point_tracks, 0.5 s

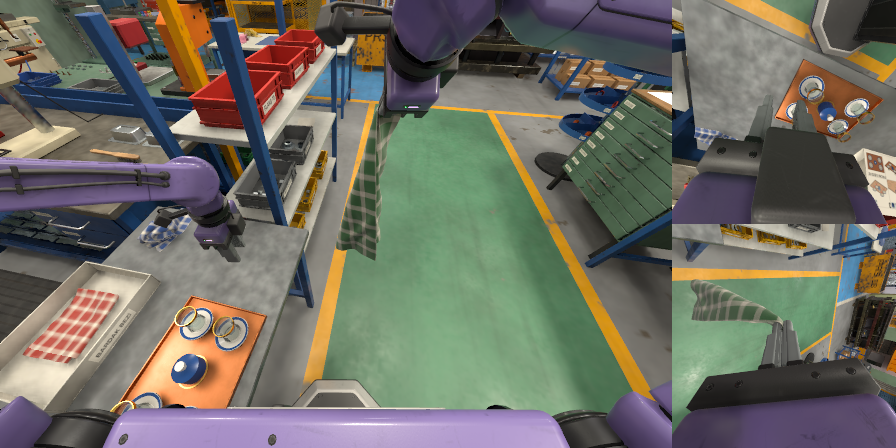R 82 -183 344, 1 -8 100, 0 -100 -9, 2. L -238 62 531, 0 64 77, -1 77 -64, 31. Base. Head 0 50. Camera 1540, 0 -64 -77
0: (416.3, 50.2, 0.224)
1: (388.3, 111.1, 0.345)
2: (388.7, 96.1, 0.343)
10: (213.6, 215.5, 0.439)
11: (231.3, 258.7, 0.515)
12: (237.8, 240.5, 0.548)
base: (0.000, 0.000, 0.000)
head: (0.002, 0.872)

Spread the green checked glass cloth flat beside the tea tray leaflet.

0: (418.5, 50.0, 0.220)
1: (389.3, 112.5, 0.340)
2: (389.8, 95.1, 0.338)
10: (212.5, 216.7, 0.435)
11: (230.6, 259.9, 0.511)
12: (237.2, 241.4, 0.543)
base: (-0.098, 0.000, -0.002)
